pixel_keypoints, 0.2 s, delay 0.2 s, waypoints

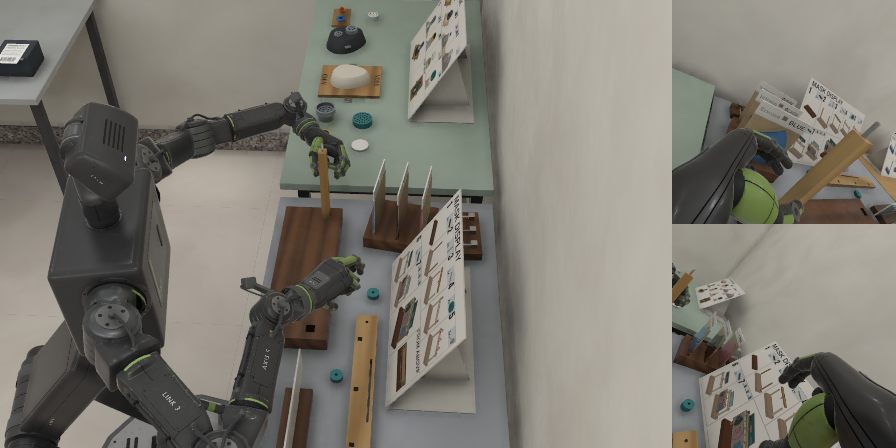R 17 128 1627, 46 32 83, 52 -85 4, 70, tips 15 4 124, 24 87 126, 6 91 125, -10 40 66, -21 39 60. L -23 -132 2048, -7 89 -45, -100 -3 9, 37, tips 15 -21 125, 24 -73 126, 7 -72 125, -10 -40 66, -22 -39 60. Base. Camera 1508, -4 -71 -71

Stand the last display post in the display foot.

R471582491492624492501583496t500515500i500488500m500484500r500500500l500500500 L500338480488406494510405492t500500500i500500500m500499500r500500500l500500500
